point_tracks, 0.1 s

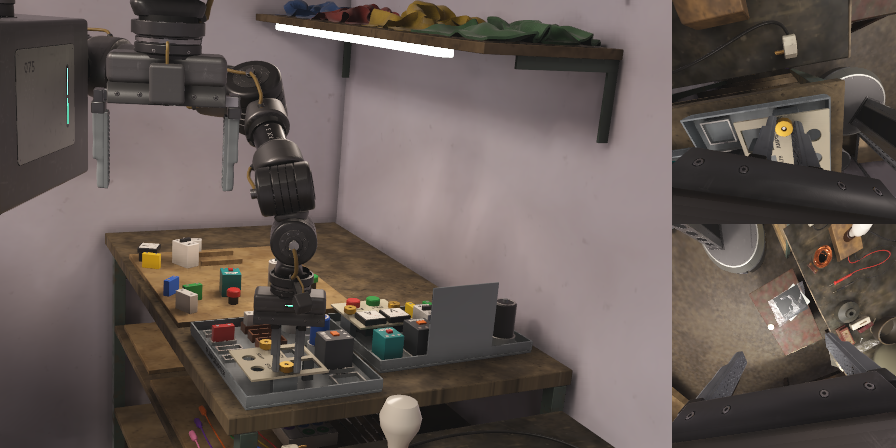R -169 -48 865, -6 97 25, 98 2 18, 110. L -79 222 1383, -6 97 25, -100 -6 -4, 23. Camera 628, 7 -97 -25
0: (167.1, 53.0, 0.835)
1: (97.9, 173.4, 0.853)
2: (230.8, 177.1, 0.876)
10: (289.6, 291.2, 1.353)
11: (272.3, 361.8, 1.382)
12: (299.1, 363.1, 1.384)

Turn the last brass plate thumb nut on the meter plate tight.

0: (166.8, 52.0, 0.836)
1: (97.7, 172.3, 0.854)
2: (230.6, 176.1, 0.877)
10: (289.7, 290.4, 1.354)
11: (275.4, 358.7, 1.392)
12: (296.2, 364.6, 1.375)
